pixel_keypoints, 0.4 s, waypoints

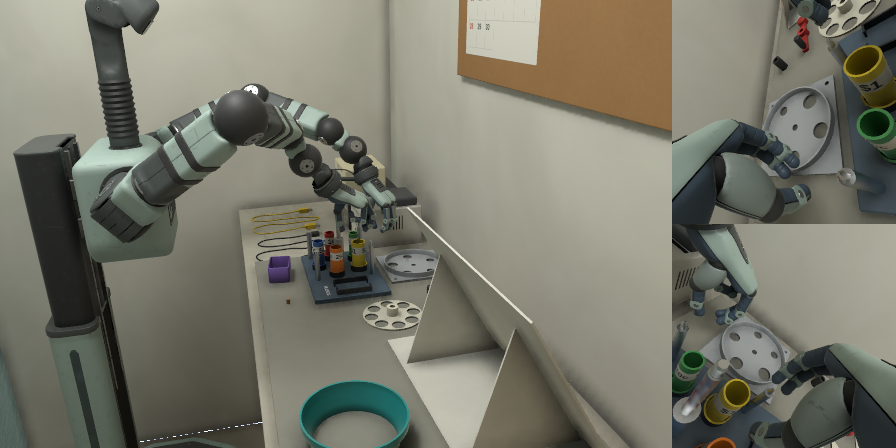R 40 5 1336, 5 86 50, 100 -8 5, 38, tips 12 14 105, 20 65 106, 5 65 105, -8 33 55. L 108 5 1477, 0 92 40, -77 -26 58, 15, tips 13 -26 104, 20 -54 105, 5 -54 105, -9 -34 55. Base. Camera 620, -5 -94 -35

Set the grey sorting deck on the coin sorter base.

R535420504521497490547491504t500500500i500499500m500500500r500500500 L558456490549519495562528488t500502501i500500501m500499501r500500501 B500500500
